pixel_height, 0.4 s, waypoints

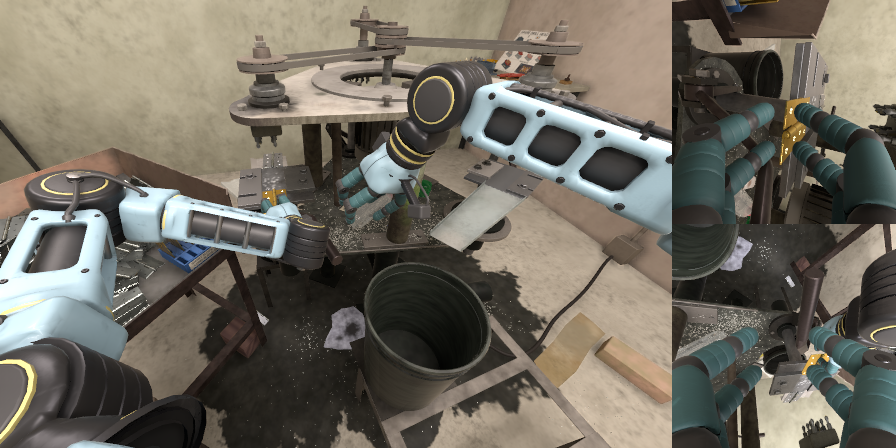R 45 274 368, -35 89 29, -89 -21 -41, 39, tips 19 -28 131, 19 28 131, -19 28 131, -19 -28 131. L -145 379 480, -44 38 82, -18 -93 33, 15, tips 19 16 131, 19 -16 131, -19 -16 131, -19 16 131. Base. Head 29 40. Camera 571, 0 65 76, 100 0 0

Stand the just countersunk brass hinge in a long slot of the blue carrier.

R360206297500500500501t500500500i500501500m500500500r500500500 L274210188500500500490t500495500i500505500m500505500r500495500 B500500500 E500500
